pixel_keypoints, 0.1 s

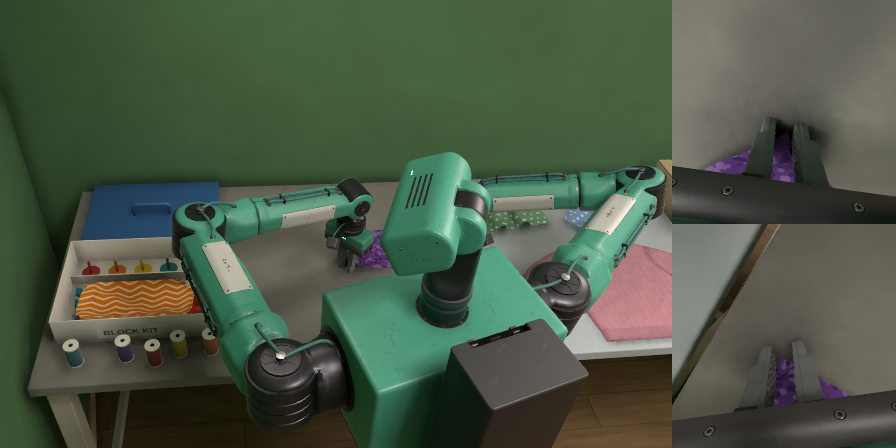R 272 98 1623, -5 75 66, -61 49 -62, 16. L 26 100 1602, -6 75 65, -79 -44 43, 16. Base. Camera 1136, 5 -75 -66

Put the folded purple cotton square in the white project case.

R614504501610553499603563502 L514506501506555501515563503 B500500500
